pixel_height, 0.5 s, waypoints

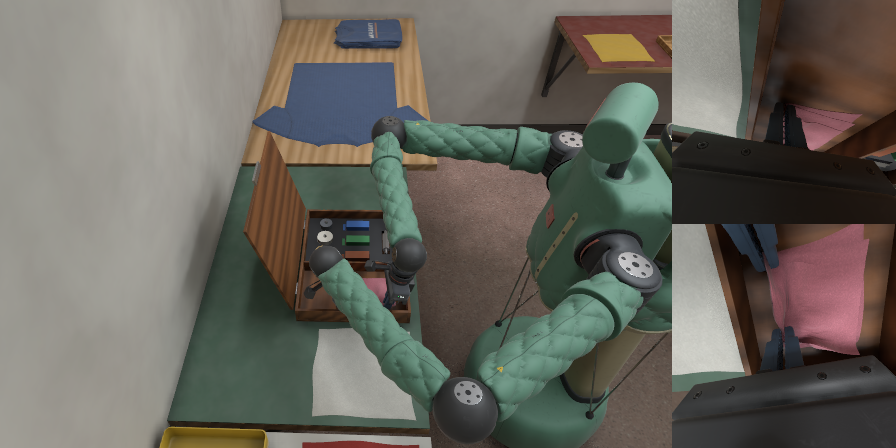R 112 1162 846, -23 97 0, -5 -1 100, 5. L 17 1163 841, 34 94 3, -6 -1 100, 4. Base. Camera 1189, -2 70 71, 100 3 0

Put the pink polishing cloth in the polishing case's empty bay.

R387302026499500499515 L353305024498500501511 B500500500
